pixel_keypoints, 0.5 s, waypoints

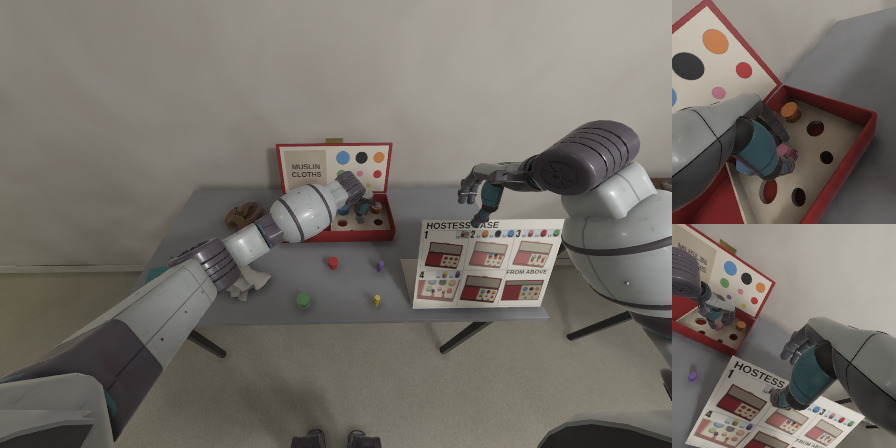R 346 -39 574, 0 65 76, 6 -76 65, 59, tips 21 18 153, 30 98 155, 5 98 155. L 108 -36 935, 0 67 74, -41 68 -61, 32, tips 21 -32 153, 30 -83 155, 6 -87 154. Base. Head 0 48. Camera 732, 0 -67 -74

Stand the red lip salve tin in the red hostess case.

R658417500639494495628458504t500500500i500500500 L528438460523478468527469461t500500500i500499500m500503501 B500500500 E500500
